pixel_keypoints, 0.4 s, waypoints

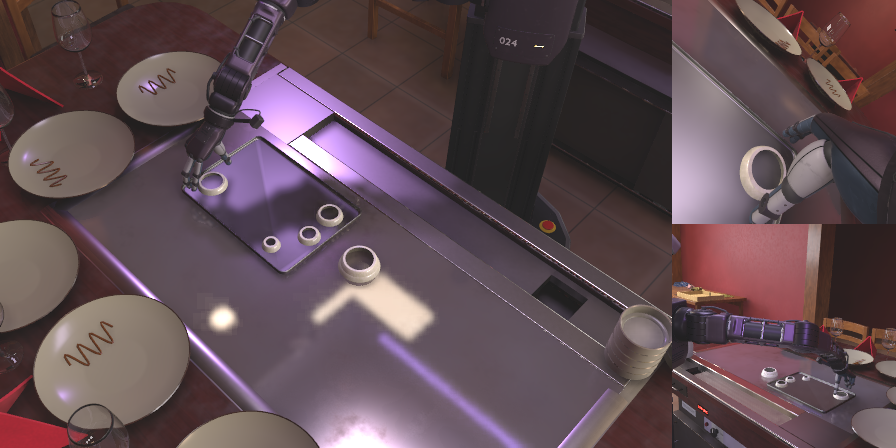R -267 -108 1651, 0 65 76, -70 54 -46, 81, tips 13 -11 103, 20 89 104, 5 90 105, -8 33 56, -17 33 50. Base. Camera 1233, 0 -64 -77

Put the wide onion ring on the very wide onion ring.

R367361500391406499357440501t500505501i500496501m500495500r500500500l500500500 B500500500
